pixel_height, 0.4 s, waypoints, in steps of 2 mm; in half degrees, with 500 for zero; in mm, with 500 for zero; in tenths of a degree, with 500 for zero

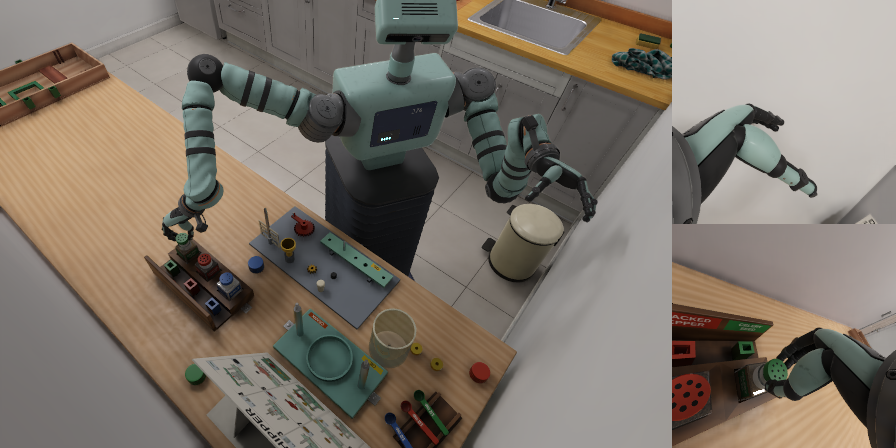R -400 903 672, 0 100 0, -100 0 1, 28, tips 12 19 104, 18 60 105, 3 59 105. L 421 557 499, -48 13 -87, -86 11 49, 81, tips 13 10 103, 18 -89 104, 3 -89 105. Base. Camera 1896, 2 78 63, 100 -2 0

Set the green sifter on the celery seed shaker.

R182239491499500500485t501511497i499492499m500497499 L558204669 B500500500
